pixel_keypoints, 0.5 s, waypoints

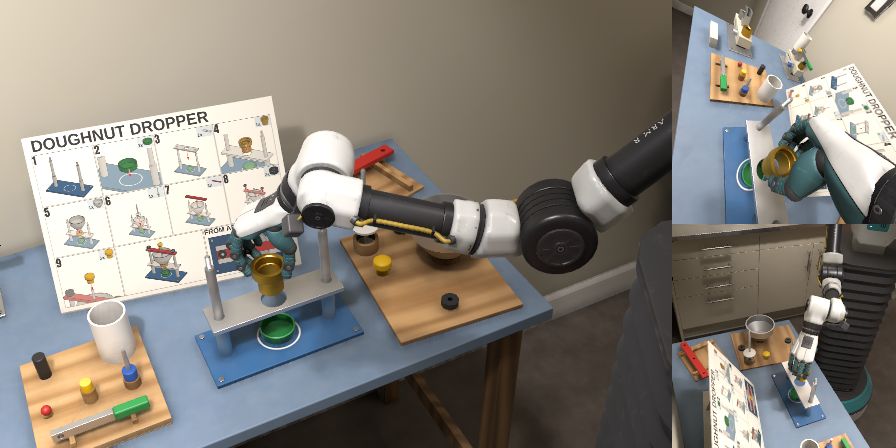R -104 66 1260, 7 76 65, -97 -11 24, 45, tips 15 16 124, 22 75 125, 4 78 125, -12 71 122, -28 73 109. Base. Camera 1000, -5 -77 -63

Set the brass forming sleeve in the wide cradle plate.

R421487512446580513415573510t501529493i499483496m501489497r500497499l500500500 B500500500
